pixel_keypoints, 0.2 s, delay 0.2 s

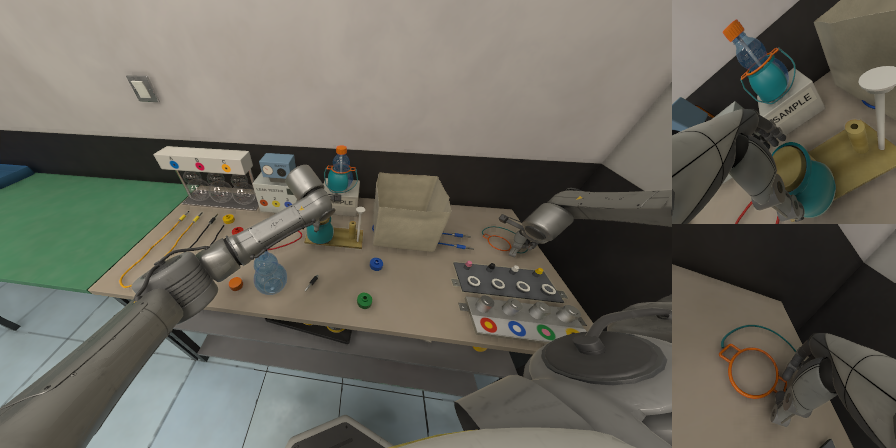R 625 94 787, 1 74 67, 77 -43 47, 8, tips 17 34 122, 18 70 123, 7 47 76, -11 44 67. L -54 -22 787, 0 74 67, -10 67 -74, 92, tips 10 3 134, 25 -105 136, 6 -105 135, -11 -106 131. Base. Head -18 42. Camera 602, 0 -74 -67

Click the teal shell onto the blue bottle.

R694502502674540505676537499t501505498i501495499m500500500r500500500 L482446500481503506486476495t501493500i500507500m500508500r500508500 B500500500
